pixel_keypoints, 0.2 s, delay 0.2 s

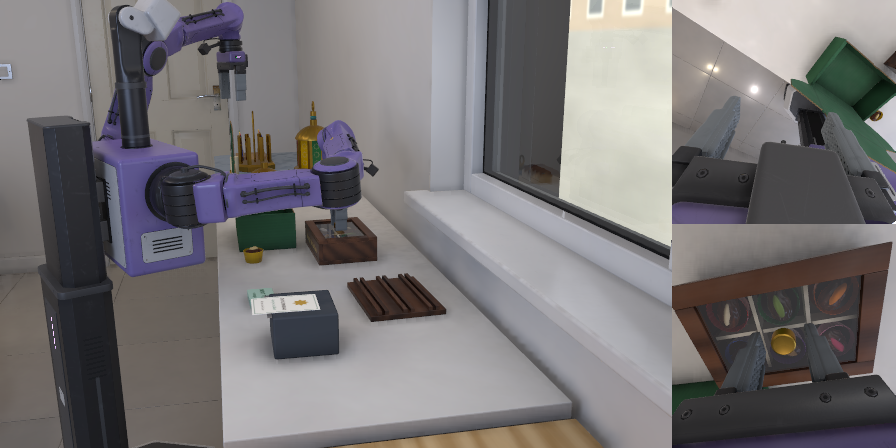R 7 -3 1728, 3 97 26, 21 24 -95, 45. L -295 -369 1986, 2 97 25, 54 20 -81, 94. Base. Camera 509, -2 -97 -25

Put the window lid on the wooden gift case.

R501380489497447497506459481 L394243500 B500500500
